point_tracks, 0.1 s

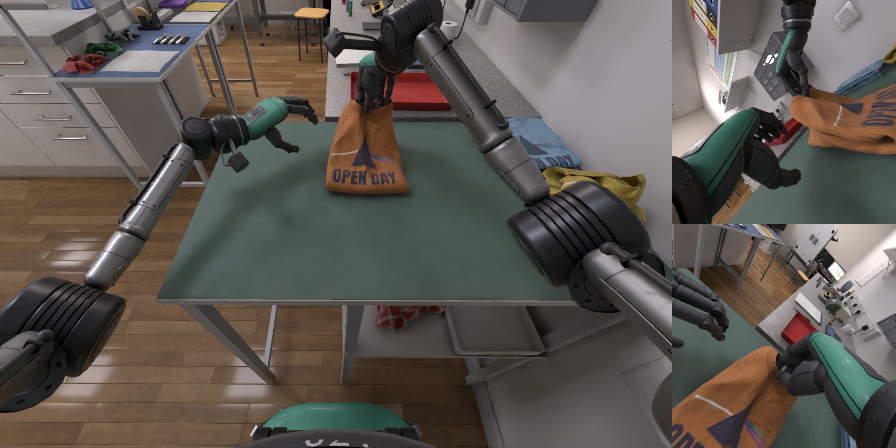R 68 -250 581, -1 53 85, -15 -84 53, 0, tips 16 45 123, 24 56 126, 4 53 125, -13 49 122, -27 51 109. L -74 -204 613, 56 11 82, -56 78 28, 60, tips 15 -9 125, 21 -84 125, 4 -84 125, -12 -84 122, -28 -87 109. Base. Head 0 45. Camera 1314, 0 -63 -78
0: (374.1, 45.8, 0.480)
1: (367.7, 109.4, 0.576)
2: (365.7, 103.7, 0.587)
3: (0.016, 0.045, 0.123)
4: (0.024, 0.056, 0.126)
5: (0.004, 0.053, 0.125)
6: (-0.013, 0.049, 0.122)
7: (-0.027, 0.051, 0.109)
10: (260.4, 108.6, 0.514)
11: (293.2, 147.8, 0.624)
12: (311.5, 117.0, 0.602)
13: (0.015, -0.009, 0.125)
14: (0.021, -0.084, 0.125)
15: (0.004, -0.084, 0.125)
16: (-0.012, -0.084, 0.122)
17: (-0.028, -0.087, 0.109)
base: (0.000, 0.000, 0.000)
head: (0.000, 0.785)

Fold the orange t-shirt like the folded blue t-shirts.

0: (373.1, 51.2, 0.491)
1: (367.1, 113.0, 0.587)
2: (365.1, 107.5, 0.597)
3: (0.019, 0.066, 0.112)
4: (0.020, 0.040, 0.119)
5: (0.005, 0.048, 0.122)
10: (260.3, 108.6, 0.514)
11: (293.1, 147.9, 0.624)
12: (311.5, 116.9, 0.602)
head: (0.000, 0.784)
